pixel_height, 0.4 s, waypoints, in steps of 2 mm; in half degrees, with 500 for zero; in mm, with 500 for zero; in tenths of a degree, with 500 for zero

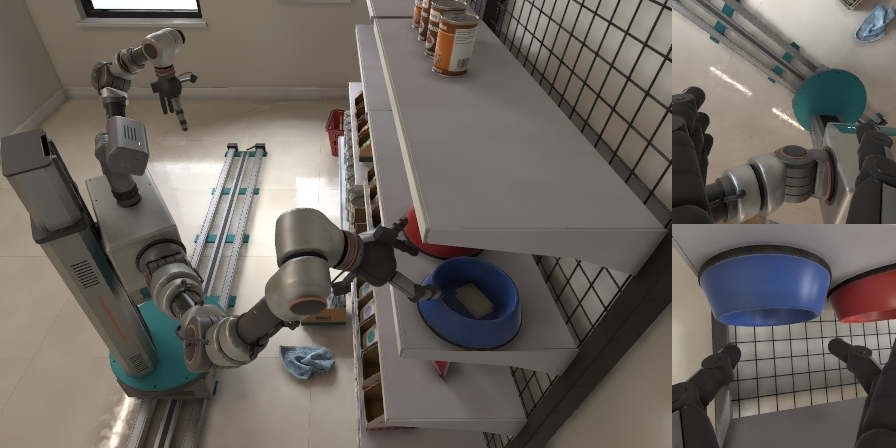R 149 529 470, 83 52 22, -26 0 97, 78, tips 0 -48 145, 23 99 132, 0 47 147, -23 101 131. L -538 684 1302, 0 100 0, 53 0 -85, 126, tips 0 76 145, 23 -74 147, 0 -74 147, -23 -74 147. Base. Camera 1633, 0 67 74, 100 -1 0

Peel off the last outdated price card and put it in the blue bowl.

R370269552500500501501t500499500i500504496m500500500r500502498 L177116475 B500500500
